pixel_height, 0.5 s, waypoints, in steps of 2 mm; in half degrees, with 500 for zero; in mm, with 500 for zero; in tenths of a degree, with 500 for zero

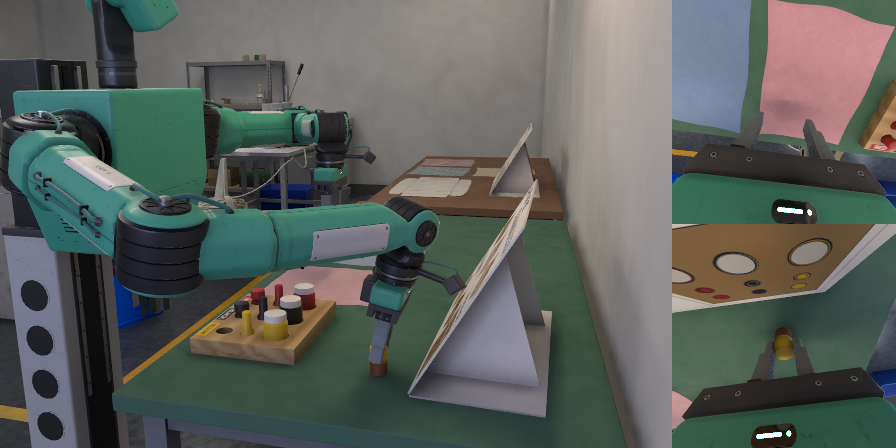R 62 411 921, -20 98 5, -28 -1 -96, 26. L -15 309 1445, 0 100 -1, -30 -1 -96, 59. Base. Camera 1250, 0 22 98, 100 2 0

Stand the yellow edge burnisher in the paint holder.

R378334432500500499495 L331217470500499500499 B500500500
